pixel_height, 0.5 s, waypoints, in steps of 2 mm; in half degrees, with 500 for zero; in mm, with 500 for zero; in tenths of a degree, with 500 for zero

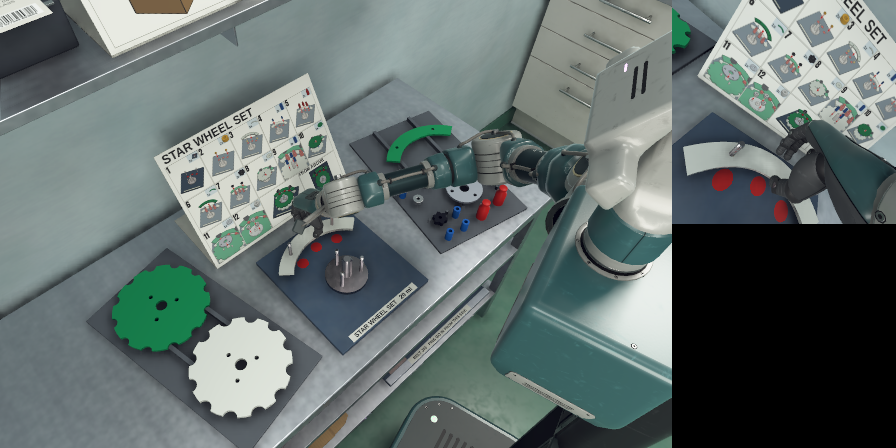R -58 981 715, 2 100 1, -66 1 75, 30, tips 15 23 124, 24 68 126, 7 68 126, -10 40 66, -21 39 59. Base. Camera 1812, 0 80 59, 100 -1 0

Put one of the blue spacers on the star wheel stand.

R345194448500528501489t500504500i500499500m500499500r500500501l500500501 B500500500
